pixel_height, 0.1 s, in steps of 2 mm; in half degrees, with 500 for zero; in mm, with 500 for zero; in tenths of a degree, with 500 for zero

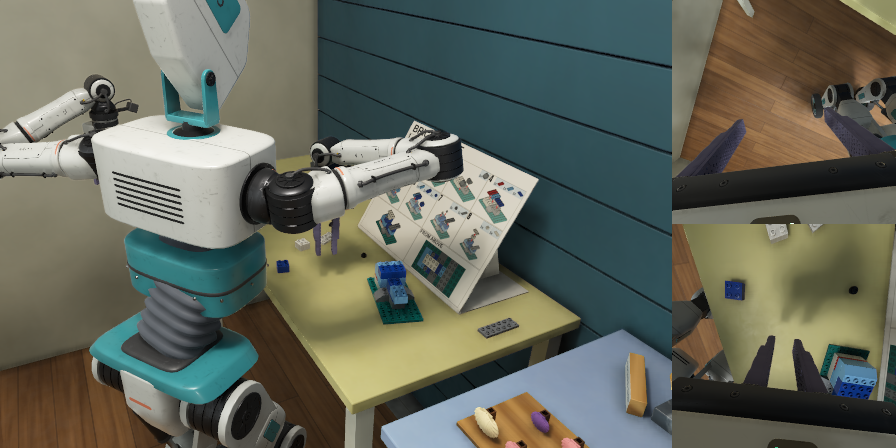R -15 695 1227, 0 100 0, 98 0 17, 29. L -584 595 1389, 0 100 0, 88 0 -48, 128. Base. Camera 1569, 1 45 89, 100 -1 0

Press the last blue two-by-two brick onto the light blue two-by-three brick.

R304248431501499501500 L115184486500500500500 B500500500
